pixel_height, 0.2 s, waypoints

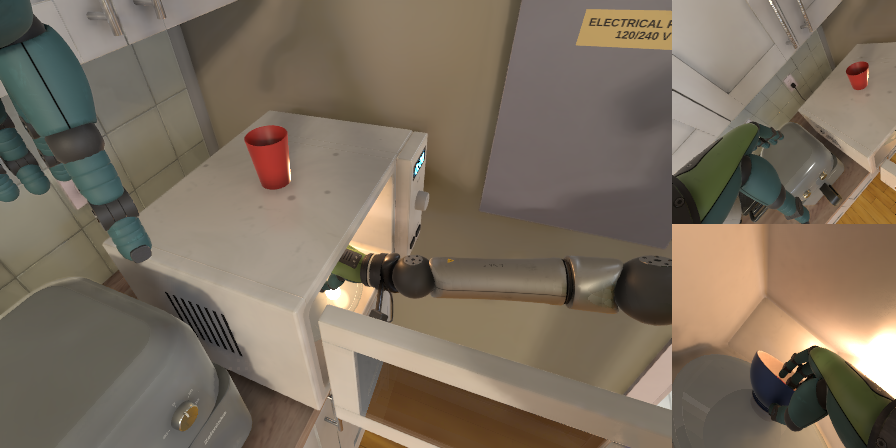R -109 576 509, -64 72 28, -66 -70 29, 27, tips 15 21 125, 21 75 126, 4 51 126, -13 51 121, -28 80 109. L -160 128 184, 0 100 0, 75 0 -66, 96, tips 15 12 123, 21 -106 124, 4 -106 125, -13 -107 122, -28 -104 102. Camera 630, -5 65 75, 100 8 0

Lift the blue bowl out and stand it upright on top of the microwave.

R304277054500500500497t500500500i500494500m500500500r500500500l500495500
